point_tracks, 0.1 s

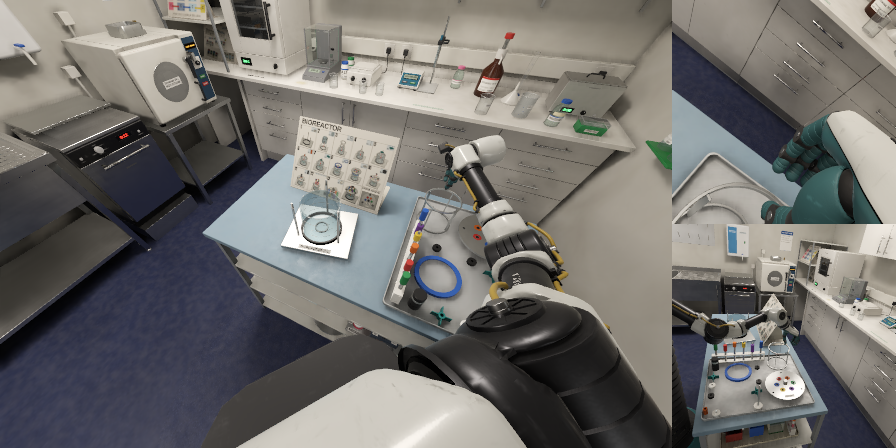R 407 -152 815, -7 62 78, 32 -73 61, 26, tips 15 26 124, 21 67 125, 4 68 125, -13 68 122, -28 70 109. Base. Head -25 50. Camera 688, 0 -64 -77
0: (463.7, 152.7, 0.721)
1: (446.7, 185.2, 0.801)
2: (446.9, 177.4, 0.829)
3: (0.015, 0.026, 0.124)
4: (0.021, 0.067, 0.125)
5: (0.004, 0.068, 0.125)
6: (-0.013, 0.068, 0.122)
7: (-0.028, 0.070, 0.109)
base: (0.000, 0.000, 0.000)
head: (-0.437, 0.871)

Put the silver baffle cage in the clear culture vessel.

0: (461.1, 156.3, 0.735)
1: (444.6, 187.9, 0.814)
2: (444.9, 180.2, 0.842)
3: (0.015, 0.026, 0.125)
4: (0.021, 0.066, 0.125)
5: (0.004, 0.067, 0.125)
head: (-0.435, 0.872)
